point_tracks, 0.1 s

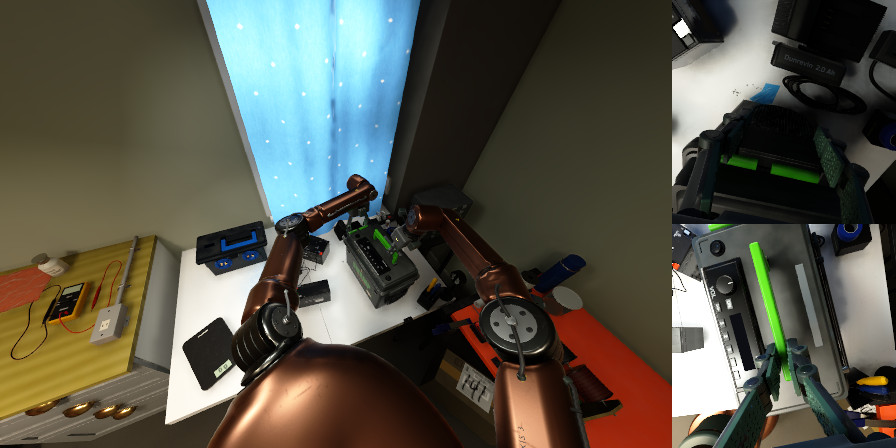R 228 108 892, -12 48 87, 90 -33 30, 10. L 109 35 1120, 7 76 65, 89 -33 30, 79. Camera 1010, 0 -68 -74
0: (403.7, 237.4, 0.787)
1: (389.0, 251.6, 0.887)
2: (395.3, 248.8, 0.896)
10: (356.7, 211.1, 1.042)
11: (365.3, 226.7, 1.134)
12: (348.2, 233.5, 1.105)

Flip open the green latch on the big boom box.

0: (403.5, 237.5, 0.787)
1: (389.9, 251.2, 0.889)
2: (394.0, 249.3, 0.895)
10: (357.0, 211.2, 1.040)
11: (364.1, 227.0, 1.133)
12: (348.9, 232.9, 1.107)
